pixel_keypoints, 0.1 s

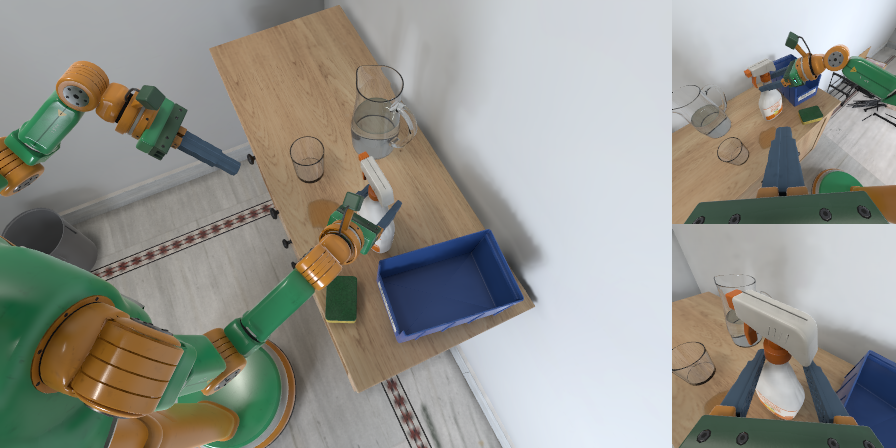R 86 -48 767, 49 -49 72, 83 50 -23, 52. L -173 -95 671, 76 41 49, -23 89 -39, 0. Camera 1673, -2 -40 -92

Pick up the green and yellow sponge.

R514510499 L325356500393422499398403502
